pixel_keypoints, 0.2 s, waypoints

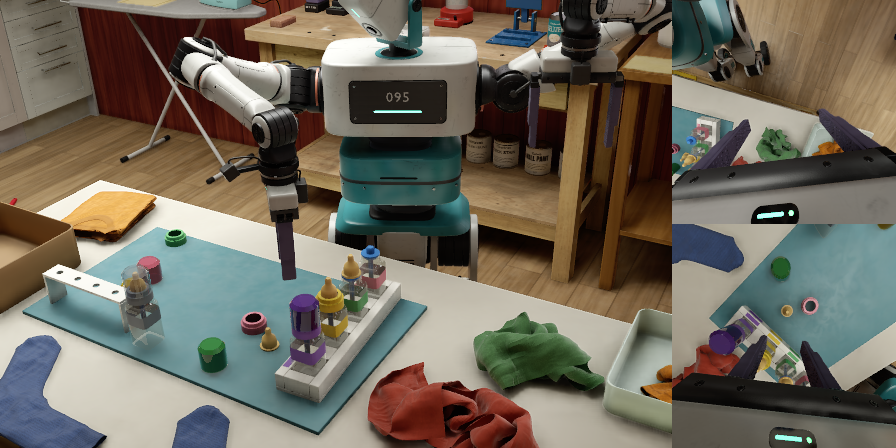R -88 69 1403, 5 88 47, -15 -46 87, 63. L 444 -160 1475, 5 88 48, 99 2 -13, 128. Base. Camera 916, -5 -88 -48

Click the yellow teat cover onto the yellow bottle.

R420471519430574520424540518 L738282500771373500692373500 B500500500
